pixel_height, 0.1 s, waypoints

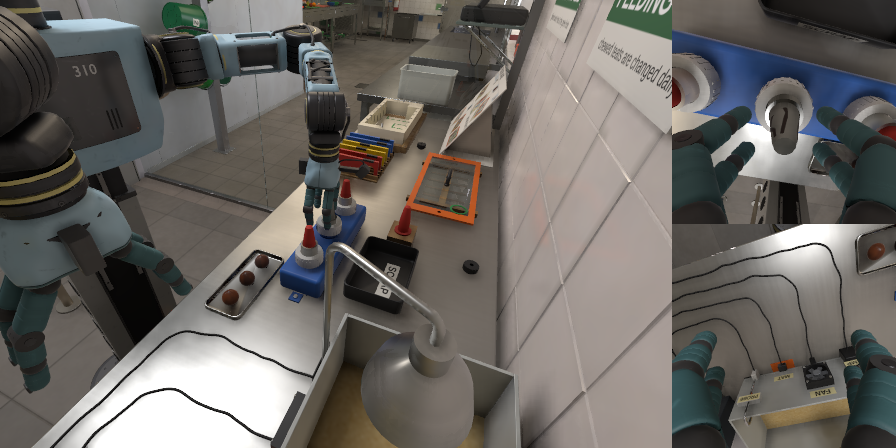R -208 271 204, 0 100 0, 61 0 79, 112, tips 19 -66 131, 19 66 131, -19 66 131, -19 -66 131. L -11 411 591, 0 100 0, -17 0 -98, 55, tips 19 35 131, 19 -36 131, -19 -36 131, -19 36 131. Camera 515, 3 60 80, 100 -5 0

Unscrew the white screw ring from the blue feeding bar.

R109313244 L320212104500500500499t500501500i500500500m500500500r500501500
